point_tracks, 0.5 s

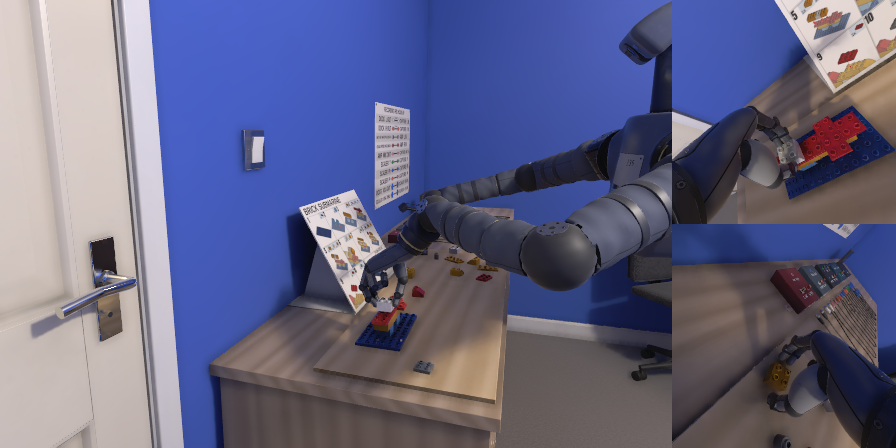R 321 92 1729, 2 98 19, 2 -19 98, 51, tips 15 14 124, 24 80 125, 6 80 125, -10 40 66, -22 39 60. L 105 164 1012, 2 98 18, 94 4 -33, 25, tips 15 -25 124, 23 -65 126, 6 -65 125, -10 -43 56, -22 -41 51. Base. Camera 440, -1 -98 -18
0: (422.8, 215.8, 1.707)
1: (423.7, 250.3, 1.695)
2: (420.7, 245.6, 1.764)
3: (0.015, 0.014, 0.124)
4: (0.024, 0.080, 0.125)
5: (0.006, 0.080, 0.125)
6: (-0.010, 0.040, 0.066)
7: (-0.022, 0.039, 0.060)
10: (383.6, 245.0, 0.990)
11: (393.9, 300.3, 1.005)
12: (373.4, 298.2, 1.020)
13: (0.015, -0.025, 0.124)
14: (0.023, -0.065, 0.126)
15: (0.006, -0.065, 0.125)
16: (-0.010, -0.043, 0.056)
17: (-0.022, -0.041, 0.051)
base: (0.000, 0.000, 0.000)

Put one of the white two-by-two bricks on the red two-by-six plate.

0: (422.9, 215.8, 1.707)
1: (423.8, 250.3, 1.694)
2: (420.7, 245.6, 1.764)
7: (-0.021, 0.039, 0.060)
10: (383.6, 247.9, 0.992)
11: (390.2, 302.8, 1.009)
12: (376.4, 301.3, 1.019)
13: (0.019, -0.063, 0.108)
14: (0.021, -0.045, 0.118)
15: (0.005, -0.048, 0.117)
16: (-0.010, -0.044, 0.055)
